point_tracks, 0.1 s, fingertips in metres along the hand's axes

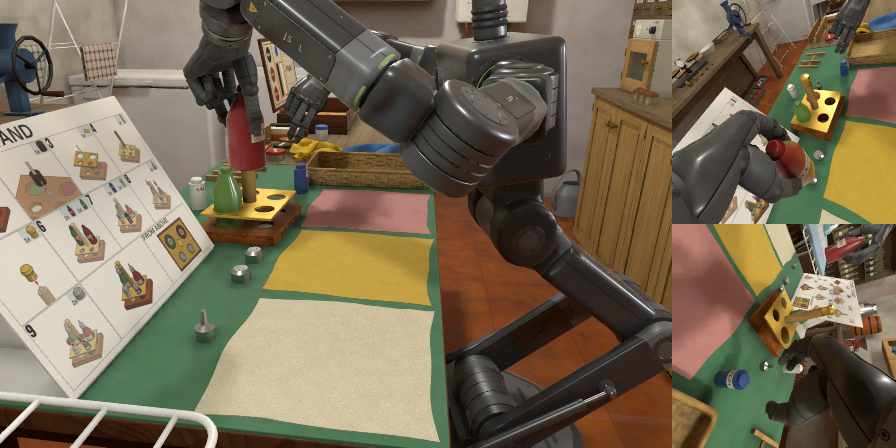R -83 -206 1217, -46 79 40, -20 35 -91, 53, tips 15 13 124, 24 81 125, 6 81 125, -10 40 66, -22 39 60. L -130 -142 751, 16 87 47, 60 29 -75, 44, tips 15 -13 124, 24 -73 125, 6 -73 125, -10 -43 56, -22 -42 50. Base. Camera 385, 0 -93 -36
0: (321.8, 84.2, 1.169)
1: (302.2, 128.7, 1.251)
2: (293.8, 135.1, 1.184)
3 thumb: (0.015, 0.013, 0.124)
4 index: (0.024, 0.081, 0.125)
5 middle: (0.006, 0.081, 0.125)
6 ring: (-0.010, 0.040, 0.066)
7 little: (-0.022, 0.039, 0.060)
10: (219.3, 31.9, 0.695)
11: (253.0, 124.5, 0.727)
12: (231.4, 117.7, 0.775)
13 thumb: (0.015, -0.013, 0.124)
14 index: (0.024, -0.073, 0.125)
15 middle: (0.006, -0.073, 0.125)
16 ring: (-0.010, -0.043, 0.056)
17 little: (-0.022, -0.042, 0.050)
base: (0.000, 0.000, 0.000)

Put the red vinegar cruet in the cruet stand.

0: (321.7, 84.1, 1.169)
1: (302.1, 128.7, 1.251)
2: (293.7, 135.0, 1.184)
5 middle: (0.006, 0.080, 0.125)
7 little: (-0.021, 0.039, 0.060)
10: (227.0, 23.8, 0.732)
11: (255.4, 111.9, 0.766)
12: (242.7, 107.1, 0.806)
13 thumb: (0.017, -0.041, 0.119)
14 index: (0.023, -0.059, 0.122)
15 middle: (0.006, -0.060, 0.121)
16 ring: (-0.010, -0.042, 0.056)
17 little: (-0.021, -0.041, 0.051)
